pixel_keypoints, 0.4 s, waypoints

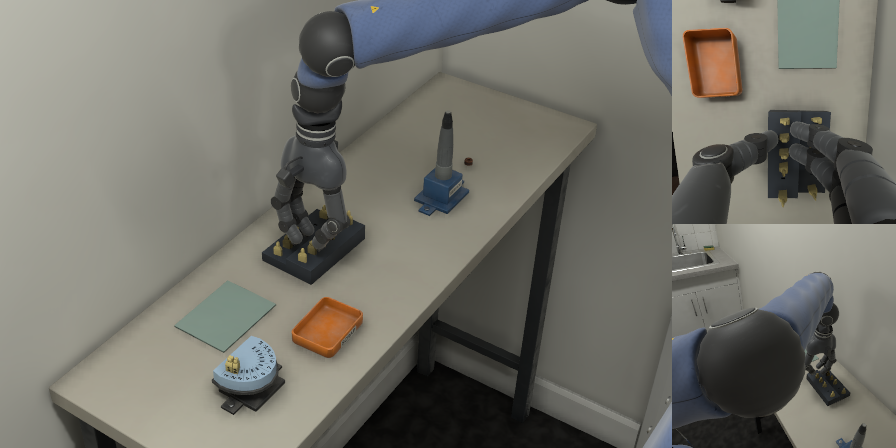R -41 15 1685, -6 82 57, -77 -40 49, 14, tips 0 -19 177, 15 17 178, -15 18 178. Base. Camera 1126, 0 -79 -62

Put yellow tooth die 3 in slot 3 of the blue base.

R476436509483535508464521509t500500500i500500500m500500500 B500500500
